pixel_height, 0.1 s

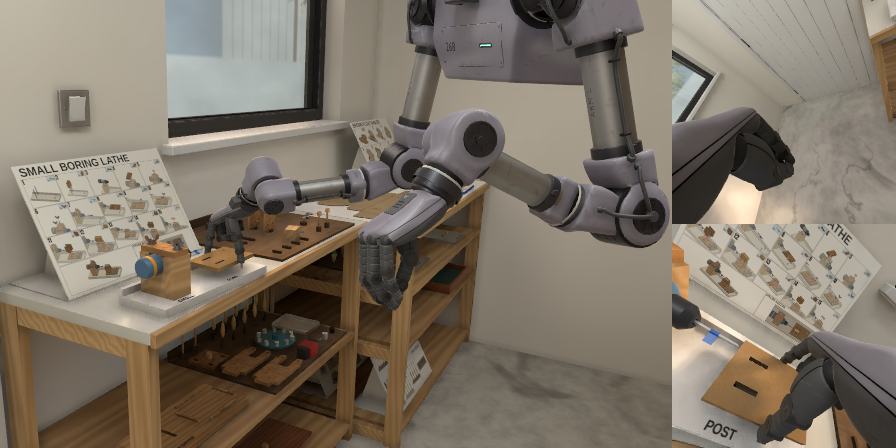R -242 434 1372, -1 100 0, -82 -1 58, 59, tips 15 -4 125, 25 96 127, 5 45 63, -12 42 56, -28 40 51. L 81 280 728, 8 99 -14, 97 -4 26, 0, tips 14 -41 123, 21 -51 125, 5 -50 125, -11 -51 122, -29 -52 109. Base. Camera 493, 1 25 97, 100 -4 0

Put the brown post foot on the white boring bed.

R224253057496499501484t503525502i498476502m500500500r500500500l500500500 L389296213500500500501t501497499i500501499m500501500r500500500 B500500500
